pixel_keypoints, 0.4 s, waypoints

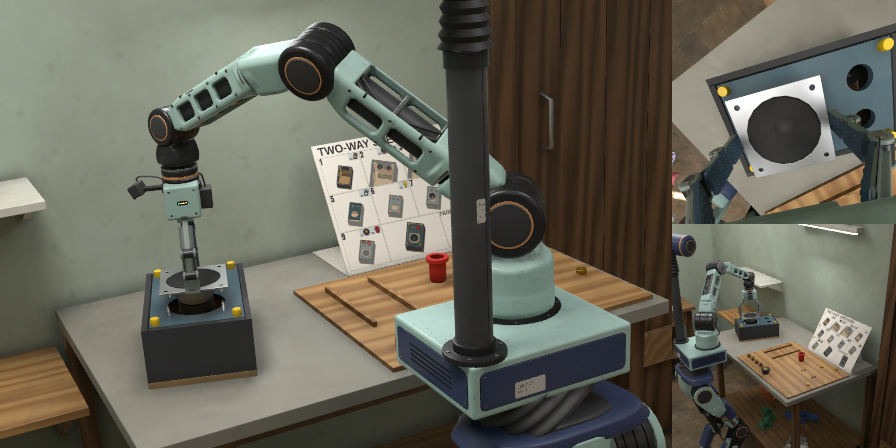R -257 94 1819, 7 95 31, -14 -30 94, 119. Base. Camera 796, -7 -95 -31

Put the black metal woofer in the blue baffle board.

R351501504359615508359577501 B500500500
